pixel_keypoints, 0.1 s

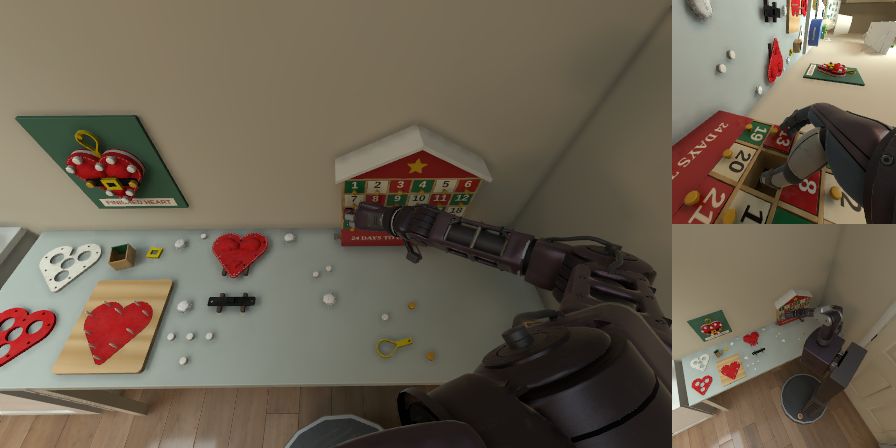R 73 -18 752, -1 -22 98, -100 2 -1, 60, tips 12 3 105, 20 76 106, 5 75 105, -8 34 55, -18 33 50. Base. Head -26 52. Camera 1522, 0 -62 -79

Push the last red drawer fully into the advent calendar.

R534500507545484506510485506t500500500i500501500m500500500r500500500l500500500 B500500500 E501500
